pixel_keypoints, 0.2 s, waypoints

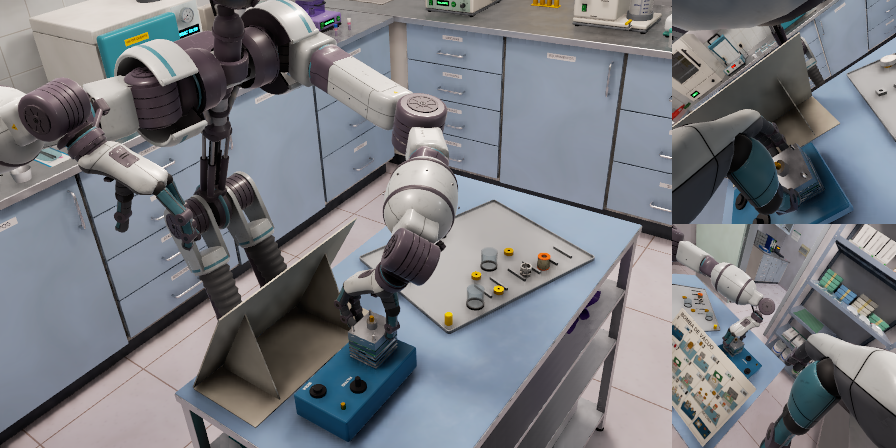R -310 9 1189, 9 84 54, 93 13 -36, 119, tips 21 -14 152, 30 130 154, 6 130 155. L 74 207 1428, 9 85 52, 79 26 -56, 63, tips 21 -15 153, 34 -98 155, 9 -98 154. Base. Camera 1075, -8 -84 -53

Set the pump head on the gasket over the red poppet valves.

R303414500t500500500i500500500m500500500 L531579501552661500517638502t499499500i500499500m500499500 B500500500
